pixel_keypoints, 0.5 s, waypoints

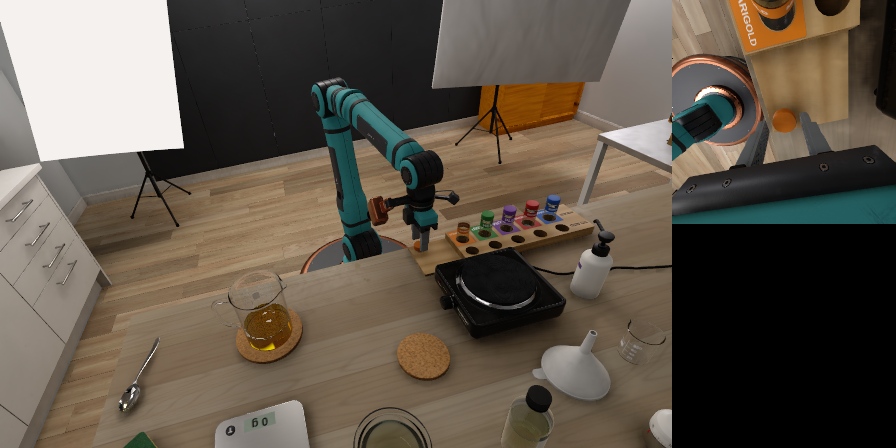R 235 48 1011, 12 80 59, 23 55 -80, 44. Base. Camera 1603, -12 -80 -59

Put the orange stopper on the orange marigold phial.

R583476506581524490584531522 B500500500
